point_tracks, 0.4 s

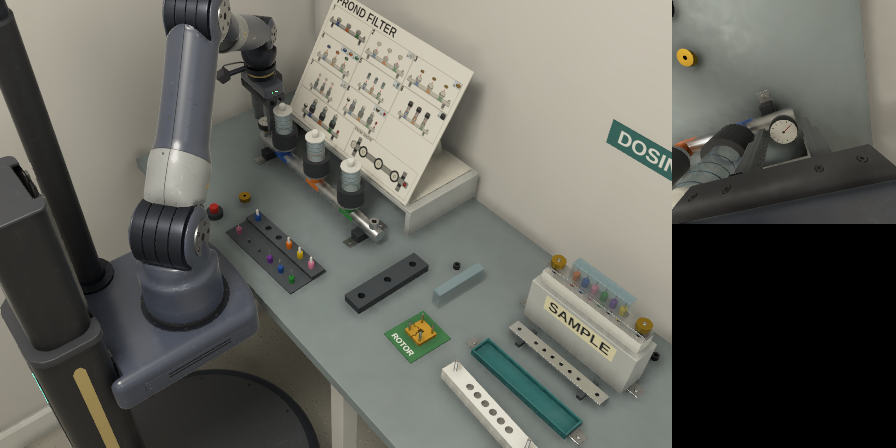R -163 -243 1671, 1 71 70, -58 -57 58, 48. Base. Camera 1892, -1 -71 -70
0: (260.2, 73.8, 1.587)
1: (272.4, 125.3, 1.651)
2: (257.0, 111.2, 1.691)
base: (0.000, 0.000, 0.000)

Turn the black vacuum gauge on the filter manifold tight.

0: (260.3, 74.2, 1.587)
1: (267.7, 124.4, 1.655)
2: (261.4, 112.9, 1.687)
